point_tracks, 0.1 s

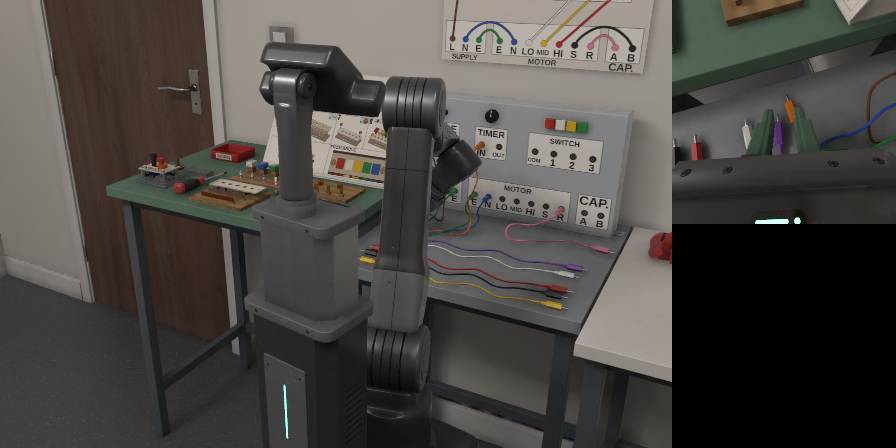R 165 -29 1683, -49 47 73, 69 -29 66, 21. Base. Camera 671, -2 -92 -38
0: (431.6, 186.0, 1.595)
1: (397.0, 213.6, 1.669)
2: (407.6, 208.9, 1.696)
base: (0.000, 0.000, 0.000)

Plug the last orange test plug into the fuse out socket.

0: (436.0, 187.0, 1.617)
1: (400.2, 215.1, 1.684)
2: (409.5, 210.2, 1.713)
